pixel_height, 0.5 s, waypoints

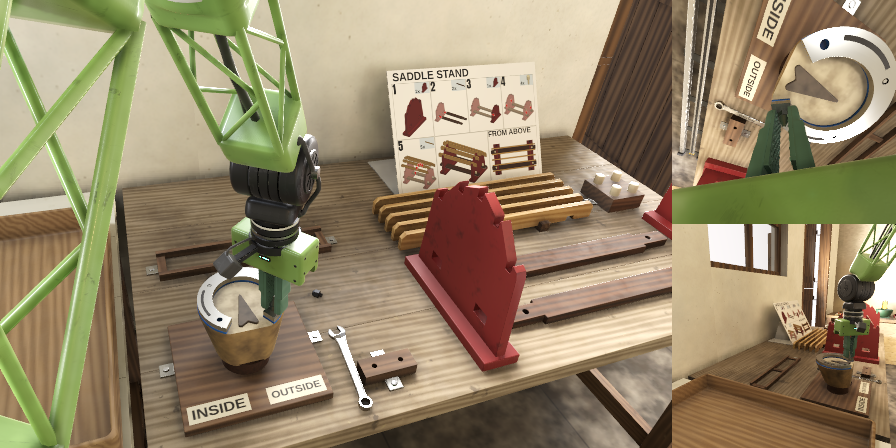R -51 567 580, 0 100 0, -88 0 48, 12. Base. Camera 692, 4 57 82, 100 -7 0

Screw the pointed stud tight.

R274308125500593500488 B500500500
